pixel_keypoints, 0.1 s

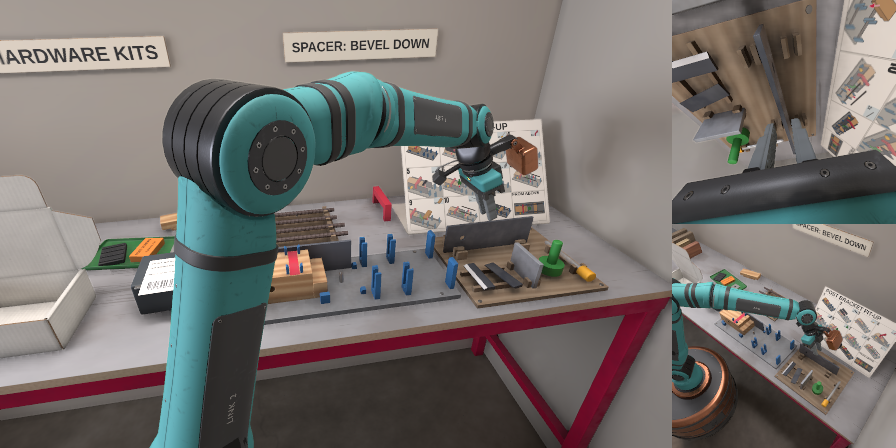R 361 -30 875, 40 76 51, -18 -48 86, 22. Camera 510, -2 -87 -49

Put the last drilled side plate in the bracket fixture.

R654427518668494517658482516
